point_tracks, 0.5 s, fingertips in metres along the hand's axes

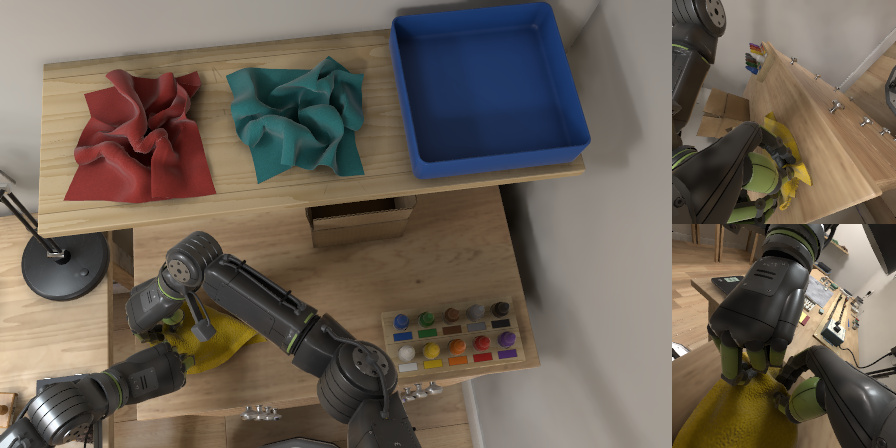R -293 182 1015, 3 44 90, -94 32 -12, 9, tips 16 36 123, 23 61 125, 6 60 125, -10 41 58, -21 41 53. L -279 238 989, -8 -5 100, -98 20 -7, 1, tips 14 -39 124, 25 -53 125, 6 -57 124, -10 -43 56, -22 -42 51. Base. Camera 1044, 1 -32 -95
0: (142.9, 307.0, 0.907)
1: (173.6, 325.5, 1.017)
2: (157.4, 331.3, 1.013)
3 thumb: (0.016, 0.036, 0.123)
4 index: (0.023, 0.061, 0.125)
5 middle: (0.006, 0.060, 0.125)
6 ring: (-0.010, 0.041, 0.058)
7 little: (-0.021, 0.041, 0.053)
10: (153.4, 387.7, 0.870)
11: (163.3, 365.5, 0.988)
12: (175.5, 362.9, 0.990)
13 thumb: (0.014, -0.039, 0.124)
14 index: (0.025, -0.053, 0.125)
15 middle: (0.006, -0.057, 0.124)
16 ring: (-0.010, -0.043, 0.056)
17 little: (-0.022, -0.042, 0.051)
base: (0.000, 0.000, 0.000)

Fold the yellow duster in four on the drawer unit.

0: (144.3, 307.5, 0.911)
1: (175.6, 325.7, 1.021)
2: (158.2, 331.9, 1.017)
3 thumb: (0.015, 0.033, 0.124)
4 index: (0.023, 0.061, 0.126)
5 middle: (0.006, 0.058, 0.124)
6 ring: (-0.010, 0.041, 0.064)
7 little: (-0.021, 0.039, 0.058)
10: (153.5, 387.5, 0.870)
11: (163.5, 365.3, 0.989)
12: (175.3, 362.8, 0.990)
13 thumb: (0.019, -0.068, 0.110)
14 index: (0.020, -0.039, 0.119)
15 middle: (0.005, -0.046, 0.119)
17 little: (-0.021, -0.041, 0.051)
